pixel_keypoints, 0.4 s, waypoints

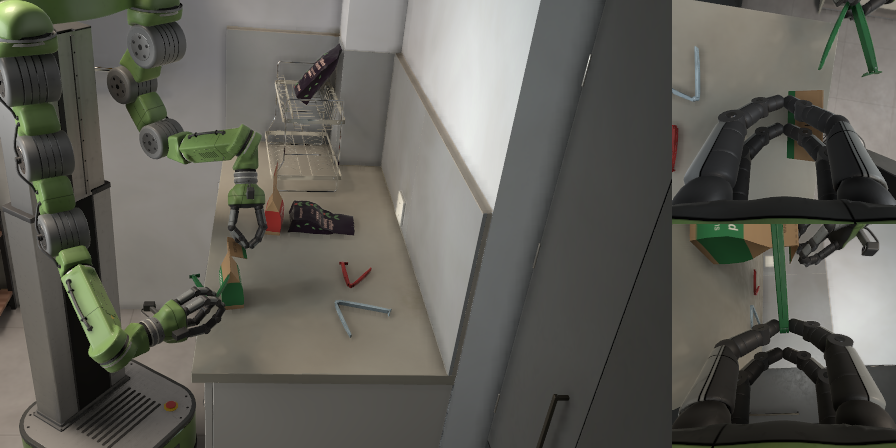R -274 181 1568, 72 -29 63, 8 -86 -50, 5, tips 18 -10 146, 18 11 147, -18 4 144, -18 -8 144. L -220 48 1733, 4 100 0, -97 4 -23, 0, tips 18 6 146, 18 -7 146, -18 -7 145, -18 6 145. Base. Camera 1086, 9 -87 -49

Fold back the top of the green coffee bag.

R334647500379622499379612501t500508497i500490496m500495498r500505498 L405433491t500497499i500504499m500503499r500498499 B500500500
